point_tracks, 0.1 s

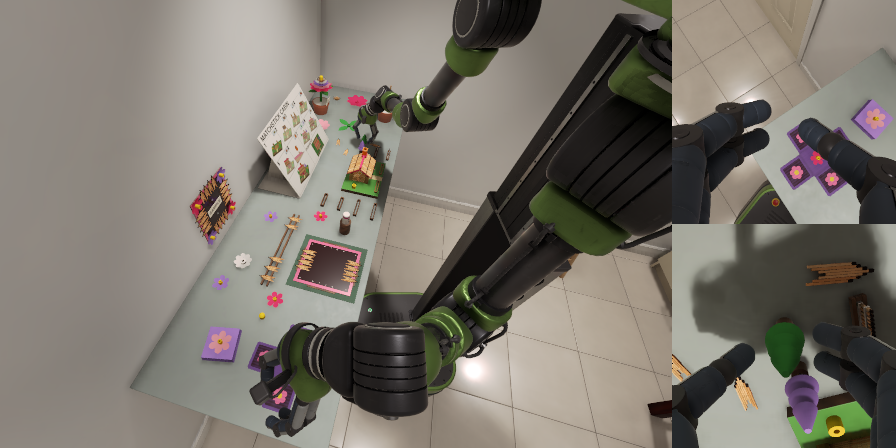R 136 -415 1442, -4 62 79, 88 39 -26, 41, tips 0 -30 145, 12 29 147, -12 29 147. L -92 264 441, -47 75 47, -59 -66 47, 20, tips 0 19 145, 12 -18 147, -12 -18 147. Base. Camera 935, 5 -61 -79
0: (366.5, 114.3, 1.347)
1: (357.6, 134.7, 1.450)
2: (369.1, 138.8, 1.434)
3: (0.000, -0.030, 0.145)
4: (0.012, 0.029, 0.147)
5: (-0.012, 0.029, 0.147)
10: (307.1, 358.2, 0.385)
11: (266.2, 390.1, 0.450)
12: (279.4, 415.5, 0.431)
13: (0.000, 0.019, 0.145)
14: (0.012, -0.018, 0.147)
15: (-0.012, -0.018, 0.147)
base: (0.000, 0.000, 0.000)

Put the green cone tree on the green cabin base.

0: (366.3, 116.0, 1.354)
1: (357.4, 136.2, 1.456)
2: (368.9, 140.2, 1.441)
10: (307.3, 358.3, 0.385)
11: (266.4, 390.1, 0.450)
12: (279.6, 415.4, 0.431)
13: (0.000, 0.019, 0.146)
